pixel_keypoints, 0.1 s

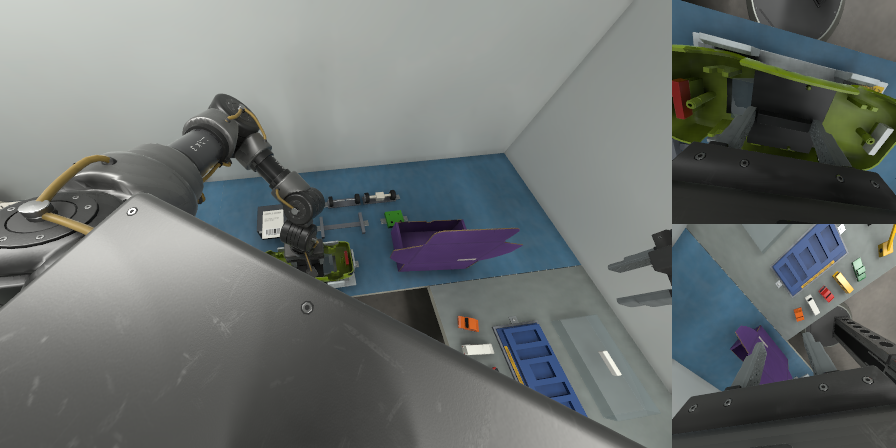R 510 105 397, 0 48 88, -30 83 -46, 52. L -92 125 747, 0 49 87, -99 12 -6, 76. Base. Camera 1617, 0 -49 -87

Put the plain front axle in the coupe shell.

R876553500 L467532486457556488486550488 B500500500
